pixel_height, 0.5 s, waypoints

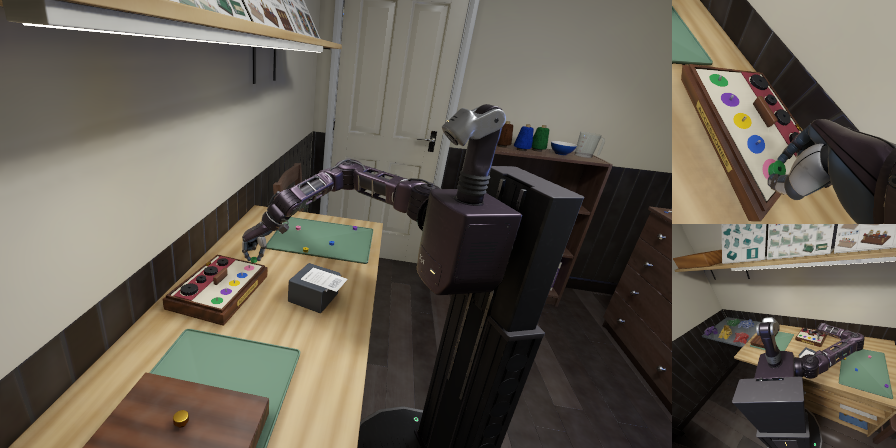R -201 585 1019, 1 100 0, -99 1 -11, 8, tips 13 25 104, 13 53 105, 6 37 56, -8 34 50, -18 34 46. Base. Camera 669, 3 41 91, 100 -8 0

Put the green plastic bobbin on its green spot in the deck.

R227278082500500500492t500506499i501494499m500500501r500500500l500500500 B500500500
